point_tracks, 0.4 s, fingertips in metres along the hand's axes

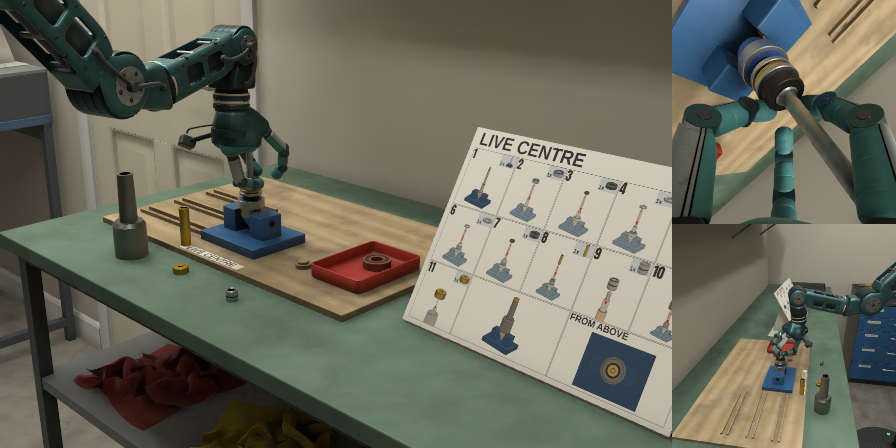R -127 -84 1546, 29 63 72, 40 -77 50, 23, tips 0 -16 148, 19 11 151, -19 11 152. Camera 552, -1 -95 -32
0: (236.5, 125.8, 1.460)
1: (256.4, 183.7, 1.535)
2: (267.4, 165.3, 1.557)
3 thumb: (0.000, -0.016, 0.148)
4 index: (0.019, 0.011, 0.151)
5 middle: (-0.019, 0.011, 0.152)

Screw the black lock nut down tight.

0: (231.4, 129.8, 1.464)
1: (245.5, 195.8, 1.529)
2: (265.8, 162.5, 1.571)
3 thumb: (0.000, -0.046, 0.153)
4 index: (0.030, 0.018, 0.153)
5 middle: (-0.030, 0.017, 0.153)
